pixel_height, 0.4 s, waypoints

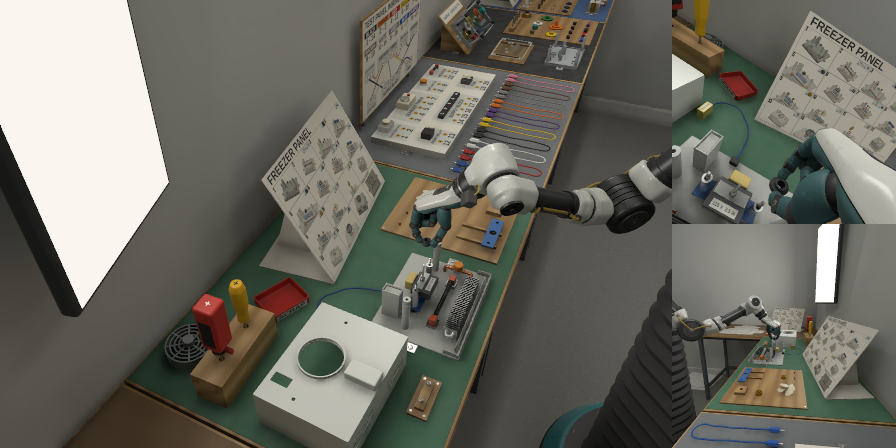R 171 796 885, -6 99 -13, -89 0 45, 6, tips 16 34 124, 16 64 125, 6 45 63, -10 42 56, -22 41 51. Base. Camera 927, -2 64 76, 100 3 0

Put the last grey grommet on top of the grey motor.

R425257120500500500494t500506498i500494498m500500500r500500500l501500501 B500500500
